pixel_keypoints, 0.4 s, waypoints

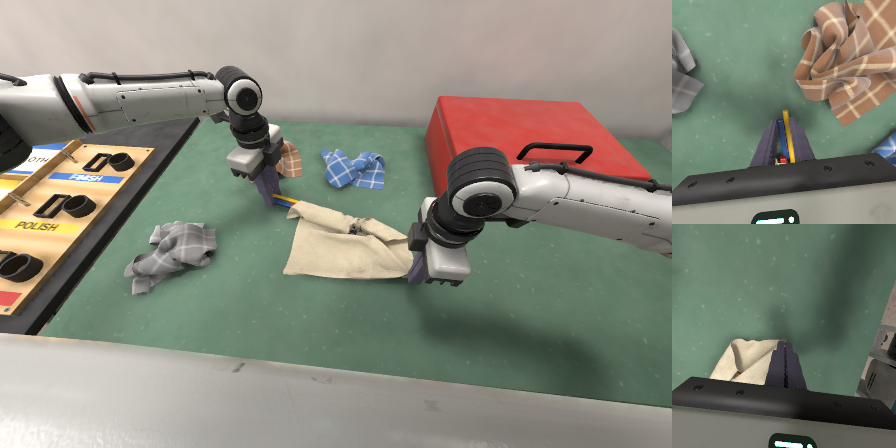R 159 105 472, 0 58 81, -12 81 -58, 2. L -162 -70 603, 0 58 81, 36 -76 54, 22. Base. Head 6 54. Camera 1269, 0 -58 -81

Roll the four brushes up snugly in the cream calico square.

R598531500577571496578582503 L419400504435449500429463507 B500500500
